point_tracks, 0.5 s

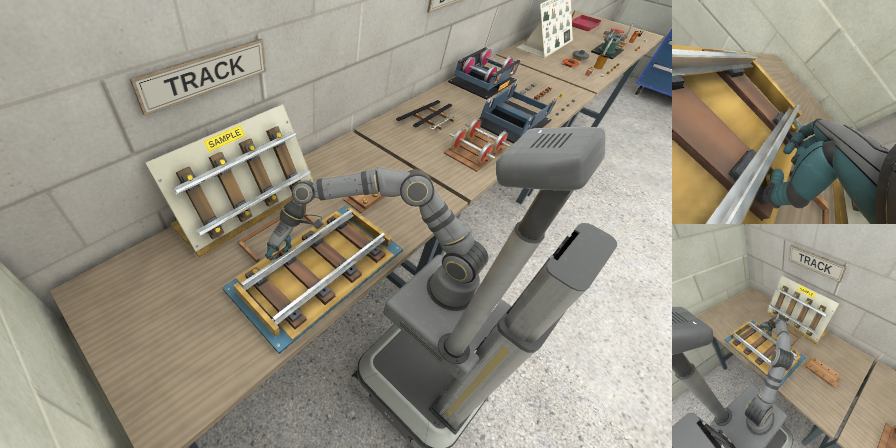R -173 95 1145, -9 70 71, -72 45 -53, 15, tips 14 20 89, 14 59 92, 5 37 62. Base. Camera 969, 4 -67 -74
0: (277.4, 227.0, 1.060)
1: (282.8, 251.2, 1.155)
2: (273.6, 257.0, 1.136)
3: (0.014, 0.020, 0.089)
4: (0.014, 0.059, 0.092)
5: (0.005, 0.037, 0.062)
base: (0.000, 0.000, 0.000)

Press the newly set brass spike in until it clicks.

0: (278.1, 231.0, 1.073)
1: (283.8, 254.6, 1.168)
2: (274.2, 260.7, 1.148)
3: (0.014, 0.018, 0.092)
